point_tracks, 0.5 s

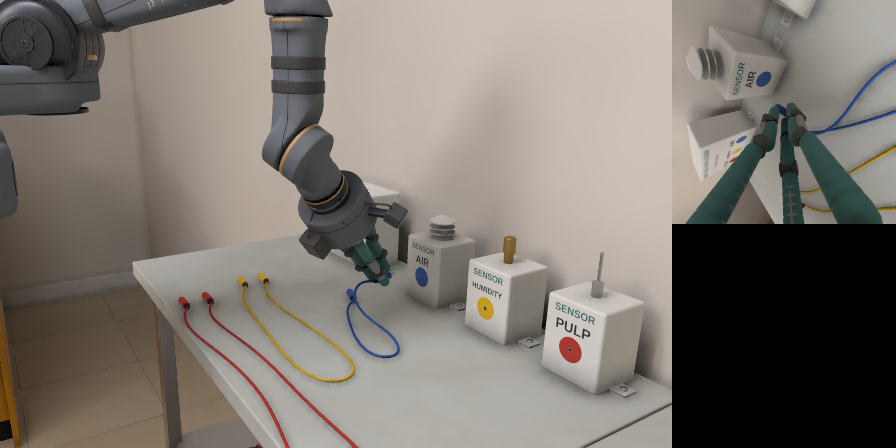R 70 79 955, 40 59 70, 34 62 -71, 15. Base. Camera 403, 1 -96 -27
0: (349.8, 228.3, 0.871)
1: (373.9, 264.3, 0.968)
2: (382.2, 278.7, 0.943)
base: (0.000, 0.000, 0.000)

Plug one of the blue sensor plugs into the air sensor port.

0: (356.9, 231.4, 0.894)
1: (389.9, 270.2, 0.978)
2: (393.0, 282.2, 0.957)
